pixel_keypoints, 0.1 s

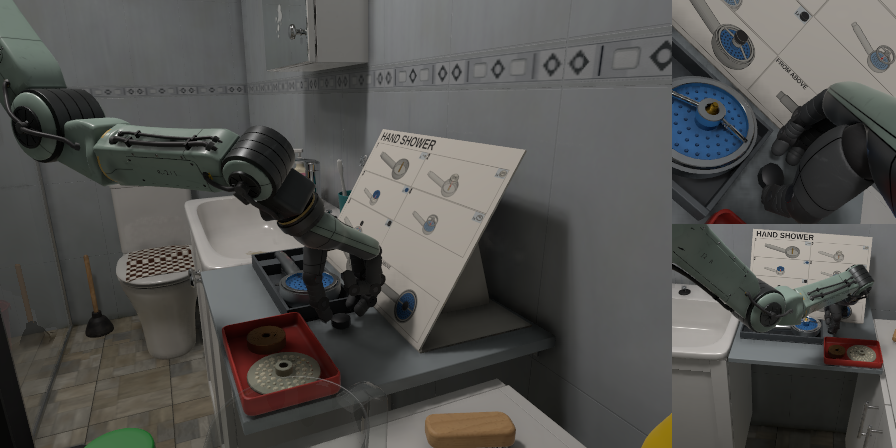R 8 123 680, 2 96 28, 85 -17 50, 33, tips 20 30 149, 31 82 150, 8 83 150, -13 49 79. Base. Camera 342, -2 -96 -28

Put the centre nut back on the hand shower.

R503520506489639505519626505t500501500i500499500m500500500r500499500
